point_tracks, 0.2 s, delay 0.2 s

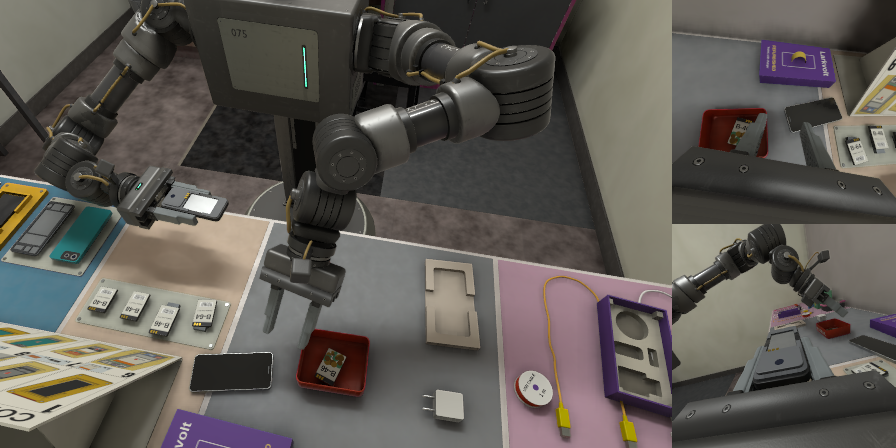R -249 -31 696, 97 21 -15, -26 78 -57, 47. L -74 163 586, -28 93 23, -92 -33 22, 48. Base. Camera 670, 1 -60 -80
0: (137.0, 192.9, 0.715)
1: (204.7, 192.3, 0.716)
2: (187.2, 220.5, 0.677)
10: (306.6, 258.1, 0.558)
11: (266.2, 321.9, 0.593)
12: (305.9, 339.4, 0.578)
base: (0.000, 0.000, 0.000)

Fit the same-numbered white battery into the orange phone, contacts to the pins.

0: (137.0, 192.6, 0.715)
1: (203.7, 193.8, 0.713)
2: (188.4, 218.5, 0.679)
10: (238.4, 239.6, 0.566)
11: (208.4, 303.4, 0.609)
12: (247.4, 317.0, 0.597)
base: (0.000, 0.000, 0.001)
